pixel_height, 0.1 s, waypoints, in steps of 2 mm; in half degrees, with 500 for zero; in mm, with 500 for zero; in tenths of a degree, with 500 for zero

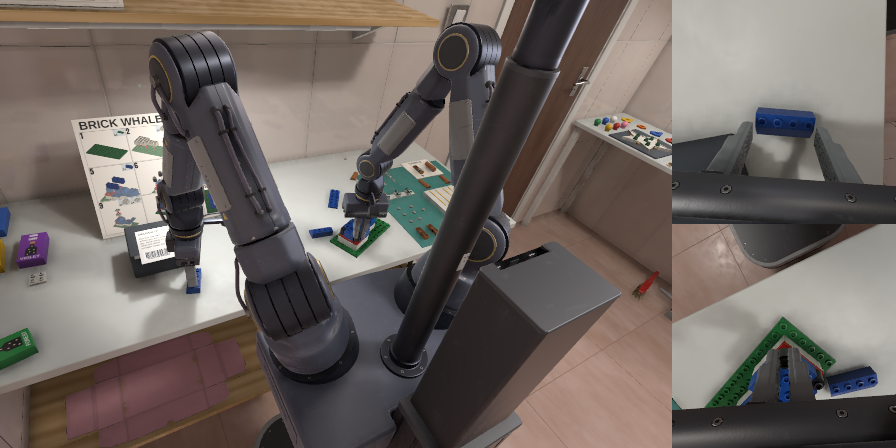R 156 682 799, 1 100 0, -99 1 -16, 8. L -244 705 632, 0 100 0, 21 0 -98, 60. Base. Camera 1551, 9 63 77, 99 -13 0

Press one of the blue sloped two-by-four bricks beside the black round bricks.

R358233434500500500492 L194272418500500500501 B500500500
